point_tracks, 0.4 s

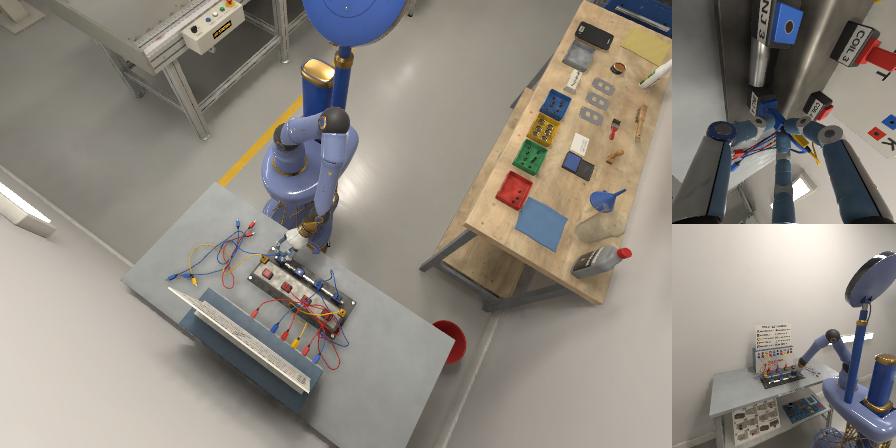R -217 125 1247, -63 63 45, -51 11 -86, 11, tips 0 -21 147, 8 4 146, -9 4 146. Base. Camera 1315, 7 -38 -92
0: (298.0, 236.0, 1.193)
1: (283.0, 253.7, 1.260)
2: (277.9, 255.2, 1.234)
3: (0.000, -0.021, 0.147)
4: (0.008, 0.004, 0.146)
5: (-0.009, 0.004, 0.146)
base: (0.000, 0.000, 0.000)

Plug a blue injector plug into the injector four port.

0: (298.5, 236.8, 1.203)
1: (282.8, 254.6, 1.266)
2: (279.6, 255.6, 1.249)
4: (-0.003, -0.001, 0.140)
5: (0.001, 0.001, 0.140)
